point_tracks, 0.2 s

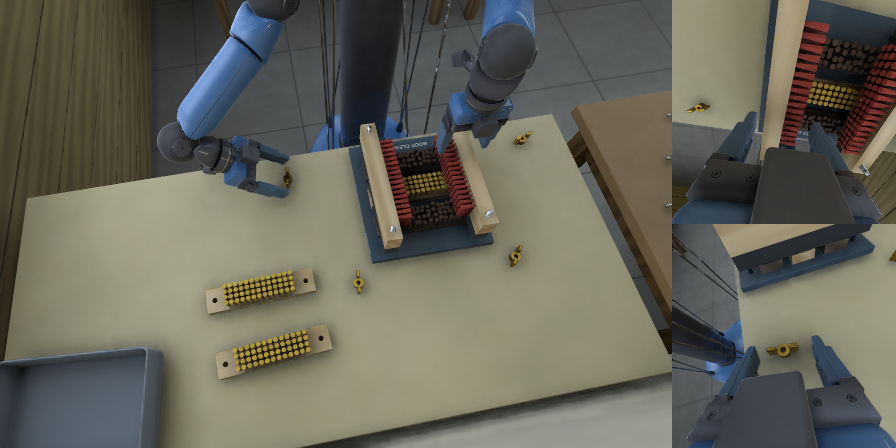R -121 -107 872, 79 21 58, 4 93 -38, 76. L 248 -160 769, 1 39 92, -99 15 -5, 75. Base. Camera 789, -1 -39 -92
0: (229.5, 158.4, 0.803)
1: (280.9, 156.1, 0.890)
2: (280.2, 194.1, 0.854)
10: (482.0, 99.8, 0.659)
11: (438.0, 144.6, 0.767)
12: (485.3, 137.7, 0.772)
base: (0.000, 0.000, 0.000)

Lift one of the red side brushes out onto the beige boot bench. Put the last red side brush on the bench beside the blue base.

0: (231.5, 150.6, 0.772)
1: (284.9, 154.0, 0.861)
2: (276.9, 194.4, 0.832)
10: (482.1, 99.6, 0.659)
11: (438.0, 144.5, 0.767)
12: (485.4, 137.6, 0.772)
